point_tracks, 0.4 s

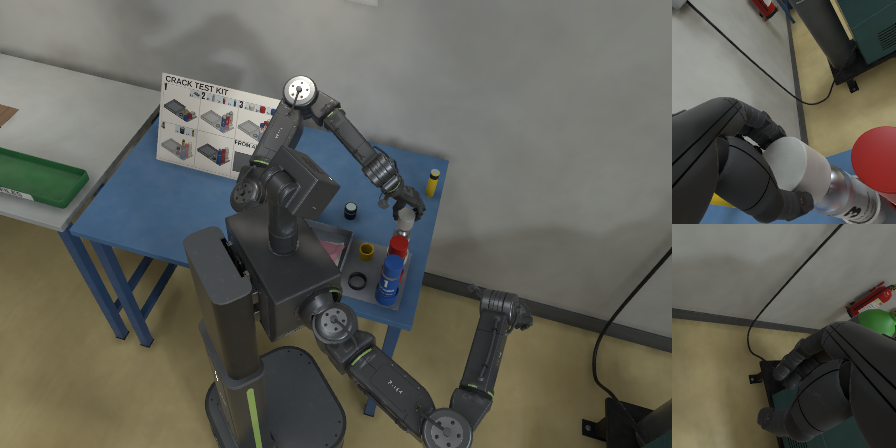R 415 241 1310, -5 63 78, 86 -36 35, 27, tips 13 20 104, 17 59 105, 3 59 105, -10 59 102, -23 61 92. L 198 -19 1506, -6 63 77, -100 2 -9, 41, tips 12 -13 104, 18 -67 105, 3 -67 105, -10 -62 102, -23 -63 91. Base. Camera 1356, 6 -63 -78
0: (519.8, 296.0, 1.216)
1: (496.7, 325.5, 1.301)
2: (511.1, 317.4, 1.318)
3: (0.013, 0.020, 0.104)
4: (0.017, 0.059, 0.105)
5: (0.003, 0.059, 0.105)
6: (-0.010, 0.059, 0.102)
7: (-0.023, 0.061, 0.092)
10: (412.3, 187.1, 1.413)
11: (394.3, 216.4, 1.503)
12: (415.7, 216.0, 1.508)
13: (0.012, -0.013, 0.104)
14: (0.018, -0.067, 0.105)
15: (0.003, -0.067, 0.105)
16: (-0.010, -0.062, 0.102)
17: (-0.023, -0.063, 0.091)
base: (0.000, 0.000, 0.000)

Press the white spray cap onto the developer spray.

0: (519.8, 296.0, 1.216)
1: (496.7, 325.5, 1.301)
2: (511.2, 317.4, 1.318)
10: (409.8, 194.3, 1.435)
11: (394.8, 222.7, 1.525)
12: (410.8, 222.4, 1.530)
13: (0.015, -0.045, 0.095)
14: (0.017, -0.047, 0.101)
15: (0.004, -0.057, 0.103)
16: (-0.010, -0.061, 0.102)
